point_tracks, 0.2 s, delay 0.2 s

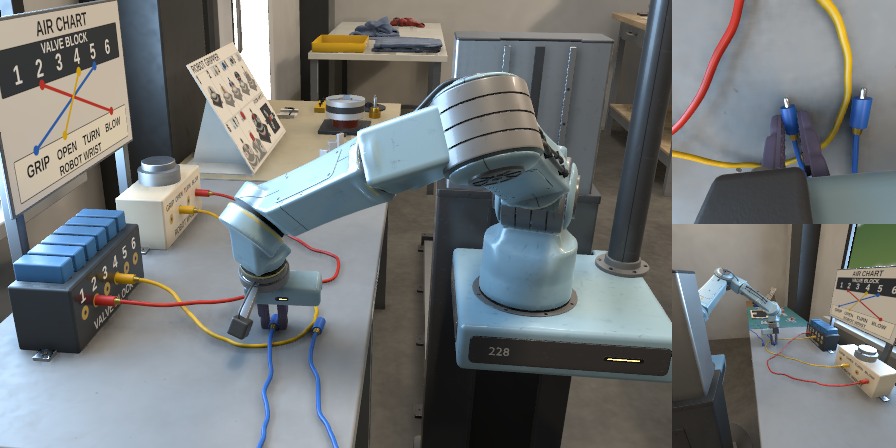R -98 141 1006, 1 76 65, 100 4 -6, 14. Camera 524, 0 -93 -38
0: (262.2, 259.5, 0.929)
1: (257.0, 318.5, 1.007)
2: (279.9, 319.6, 1.005)

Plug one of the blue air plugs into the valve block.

0: (261.9, 244.9, 0.922)
1: (259.6, 305.8, 1.000)
2: (273.5, 306.0, 1.000)
